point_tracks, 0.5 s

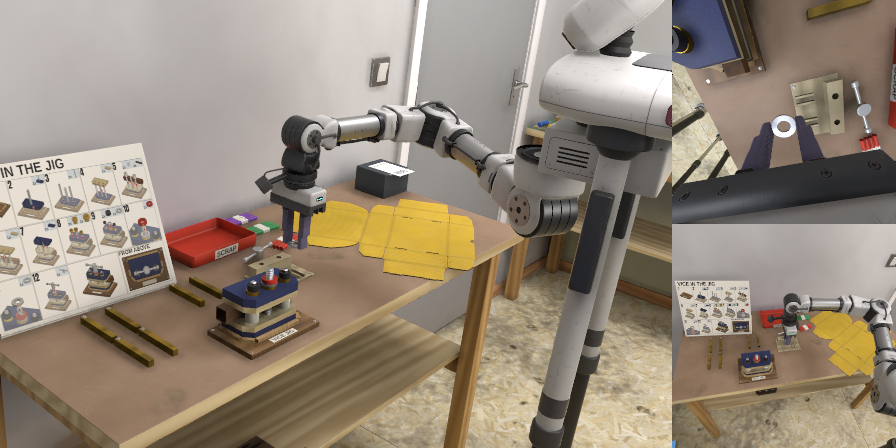R -84 33 1545, -9 92 37, -76 -30 57, 30. Base. Camera 1547, 9 -93 -37
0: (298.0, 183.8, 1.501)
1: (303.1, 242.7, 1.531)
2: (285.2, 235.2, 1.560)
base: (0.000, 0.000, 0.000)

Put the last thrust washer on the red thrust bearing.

0: (283.3, 186.1, 1.384)
1: (283.5, 247.4, 1.422)
2: (275.9, 244.1, 1.433)
